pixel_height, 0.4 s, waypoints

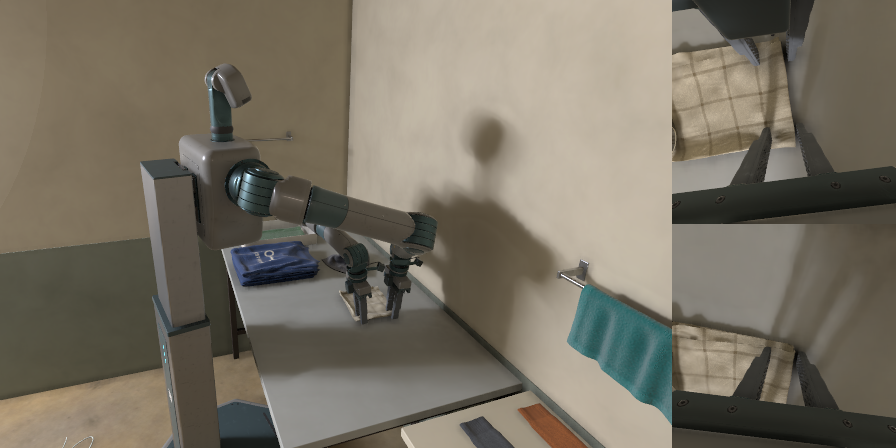R 226 885 1408, -6 100 5, 31 6 -95, 42. L 110 884 1371, 12 99 9, 32 5 -95, 41. Base. Camera 900, 1 36 93, 100 -2 0

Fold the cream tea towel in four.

R390310013501501501482 L360315013501500500484 B500500500
